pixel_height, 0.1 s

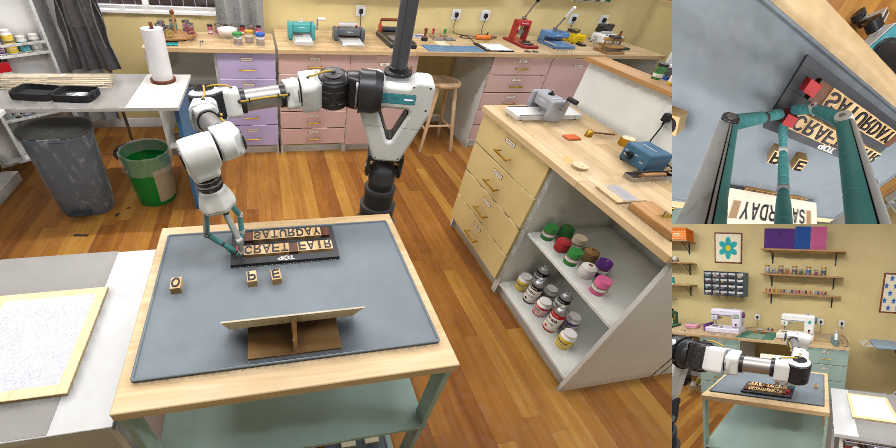R -225 684 713, 16 99 3, 97 -17 20, 15, tips 0 -6 199, 16 9 200, -15 7 200. Base. Camera 721, 4 63 78, 100 -6 0

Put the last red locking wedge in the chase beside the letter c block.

R235247041500500500505t500497500i503502500m499501500 B500500500
